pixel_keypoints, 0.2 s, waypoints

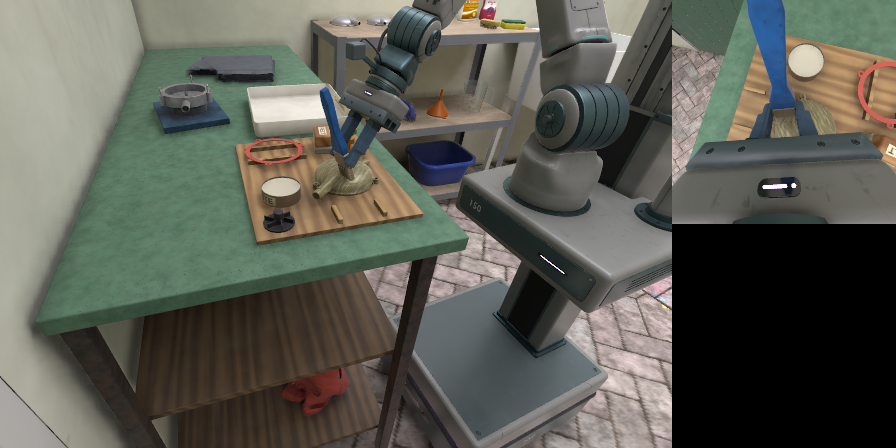R 15 -121 644, -50 84 20, -60 -51 62, 32. Base. Camera 1195, 3 -80 -60

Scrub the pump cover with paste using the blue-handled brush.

R543305501512402517505395486 B500500500
